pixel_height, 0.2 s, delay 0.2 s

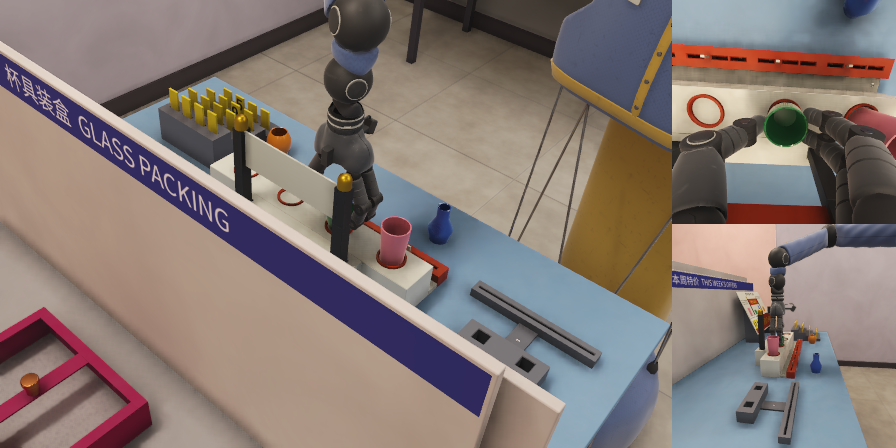R 53 826 996, 1 100 0, 75 -1 -66, 43, tips 0 -33 176, 15 33 178, -15 32 178. Base. Camera 942, 4 65 76, 100 -6 0

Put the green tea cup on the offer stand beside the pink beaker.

R339208117500500500502t500498500i500501500m500502500 B500500500
